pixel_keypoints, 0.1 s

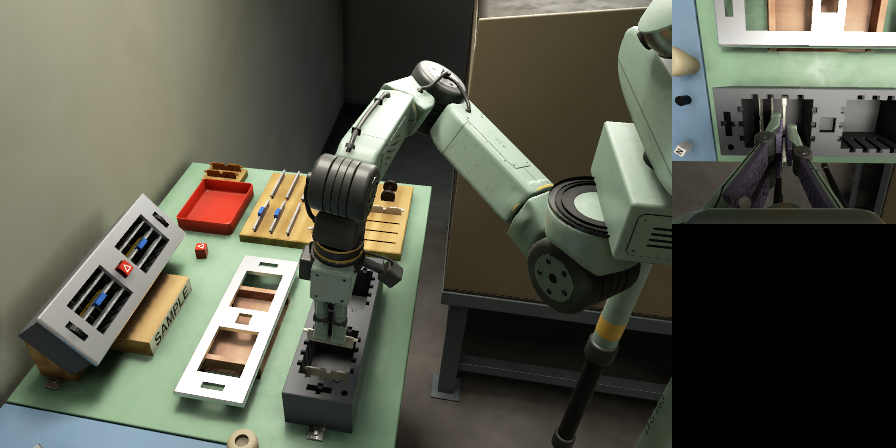R -7 150 827, -7 79 61, 20 -59 78, 2. Base. Camera 706, -2 -80 -61

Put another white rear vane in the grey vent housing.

R501569507493666509496653504 B500500500
